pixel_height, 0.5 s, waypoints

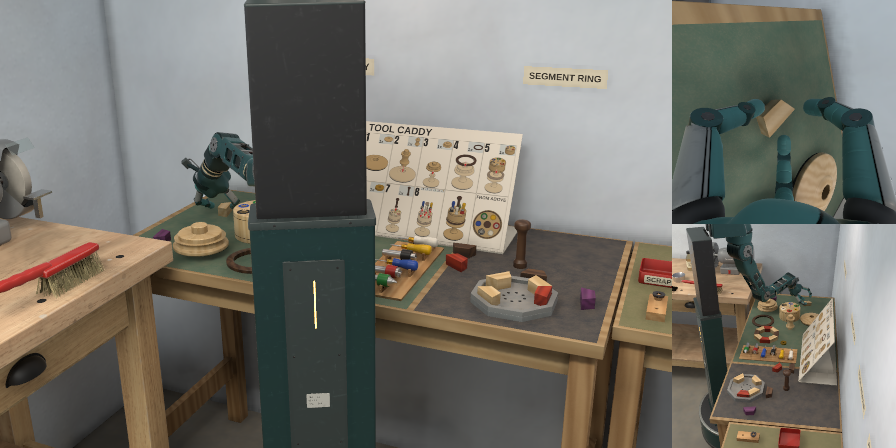R -332 712 2117, 11 72 69, 91 -35 23, 53, tips 0 -35 152, 30 17 152, -30 17 152. Base. Camera 760, -1 35 94, 100 2 0

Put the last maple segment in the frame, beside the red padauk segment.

R223201034500500501484t500504500i493496498m507496498 B500500500
